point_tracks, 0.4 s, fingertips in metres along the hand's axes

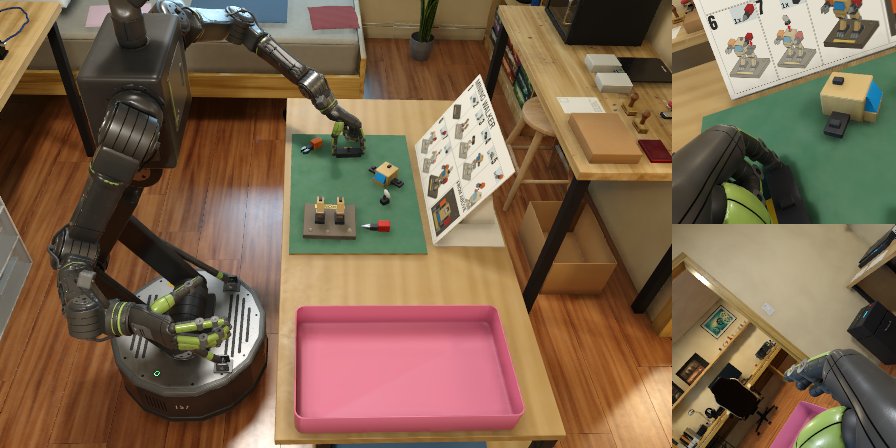R -225 139 1059, 85 -38 37, 53 56 -64, 96, tips 15 -12 123, 21 106 124, 4 106 125, -13 107 122, -28 104 102. L 38 -223 1804, 1 91 41, -99 5 -10, 47, tips 15 -4 126, 15 -88 127, 6 -44 65, -10 -41 57, -21 -41 52. Base. Camera 1963, 4 -70 -72
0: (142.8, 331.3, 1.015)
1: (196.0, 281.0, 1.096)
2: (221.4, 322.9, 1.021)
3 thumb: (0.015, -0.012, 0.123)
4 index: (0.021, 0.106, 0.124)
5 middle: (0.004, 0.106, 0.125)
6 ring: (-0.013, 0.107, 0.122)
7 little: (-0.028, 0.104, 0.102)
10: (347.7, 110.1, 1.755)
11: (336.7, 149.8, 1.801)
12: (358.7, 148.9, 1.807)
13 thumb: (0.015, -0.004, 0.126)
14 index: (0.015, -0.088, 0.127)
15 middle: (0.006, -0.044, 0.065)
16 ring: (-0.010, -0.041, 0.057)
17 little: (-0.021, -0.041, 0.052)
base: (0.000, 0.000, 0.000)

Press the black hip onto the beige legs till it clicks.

0: (142.9, 331.2, 1.015)
1: (196.1, 280.9, 1.096)
2: (221.5, 322.8, 1.021)
10: (347.2, 108.8, 1.737)
11: (338.6, 148.9, 1.784)
12: (355.9, 148.2, 1.789)
13 thumb: (0.016, -0.034, 0.123)
14 index: (0.017, -0.058, 0.124)
15 middle: (0.006, -0.045, 0.064)
16 ring: (-0.011, -0.042, 0.056)
17 little: (-0.021, -0.041, 0.051)
